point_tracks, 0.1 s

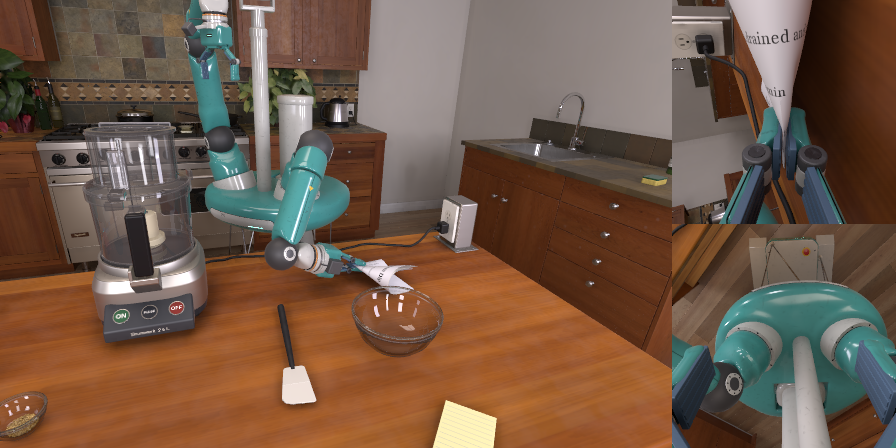R -323 -399 1081, -3 93 37, -90 -19 40, 96. L 57 105 998, 76 17 63, -33 93 15, 2. Camera 493, 3 -93 -37
0: (214.9, 31.0, 1.036)
1: (235.2, 79.9, 1.057)
2: (202.8, 78.2, 1.104)
10: (320.5, 258.8, 0.922)
11: (355.7, 268.0, 1.000)
12: (358.5, 260.2, 0.997)

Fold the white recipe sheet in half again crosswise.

0: (215.0, 31.0, 1.036)
1: (235.2, 79.9, 1.058)
2: (202.8, 78.2, 1.104)
10: (322.9, 253.4, 0.922)
11: (354.1, 271.2, 1.000)
12: (361.1, 256.2, 0.997)
